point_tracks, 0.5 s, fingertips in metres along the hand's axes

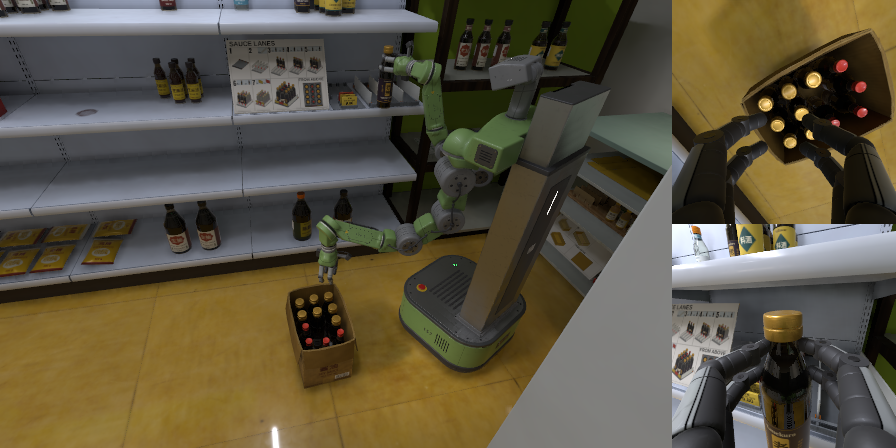R 215 -678 1502, -51 -51 70, 86 -28 42, 24, tips 18 -20 145, 18 21 145, -18 34 146, -18 -31 146. L -31 213 1486, -2 80 61, -24 58 -78, 38, tips 19 27 147, 18 -27 147, -18 -27 147, -18 27 147. Base. Camera 1489, 3 -80 -60
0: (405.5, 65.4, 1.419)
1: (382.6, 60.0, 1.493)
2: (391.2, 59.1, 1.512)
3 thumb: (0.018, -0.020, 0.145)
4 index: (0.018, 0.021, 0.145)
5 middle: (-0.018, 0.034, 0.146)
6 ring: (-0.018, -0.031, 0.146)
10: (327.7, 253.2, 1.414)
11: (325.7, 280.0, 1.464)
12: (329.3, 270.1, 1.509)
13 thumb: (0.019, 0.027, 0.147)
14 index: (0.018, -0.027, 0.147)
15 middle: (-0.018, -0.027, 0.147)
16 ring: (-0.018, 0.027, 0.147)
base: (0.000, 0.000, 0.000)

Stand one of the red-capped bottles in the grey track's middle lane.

0: (407.3, 64.7, 1.420)
1: (385.8, 59.2, 1.497)
2: (391.5, 58.5, 1.510)
3 thumb: (0.018, 0.009, 0.130)
4 index: (0.018, -0.021, 0.119)
5 middle: (-0.018, -0.017, 0.120)
6 ring: (-0.018, 0.019, 0.119)
10: (326.6, 271.4, 1.383)
11: (321.9, 297.1, 1.437)
12: (330.7, 288.4, 1.475)
14 index: (0.018, -0.028, 0.146)
